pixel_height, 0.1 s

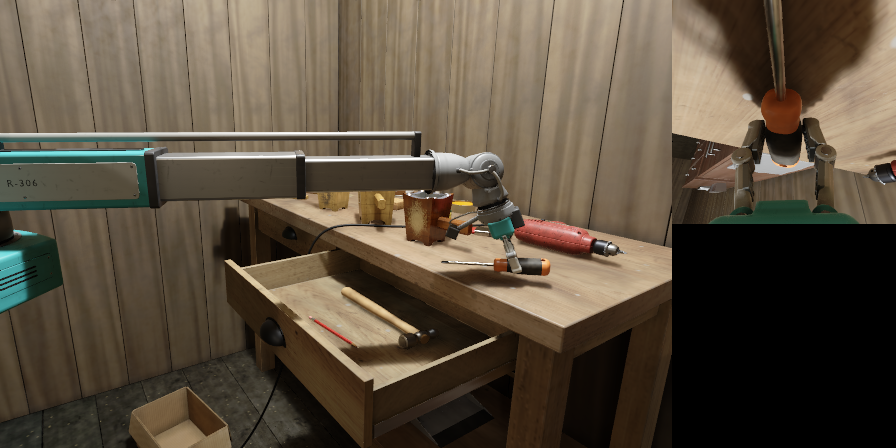R 352 292 808, 38 91 -14, 31 2 95, 32. Camera 488, 0 25 97, 100 0 0

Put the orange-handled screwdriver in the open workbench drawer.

R515253218500500500468
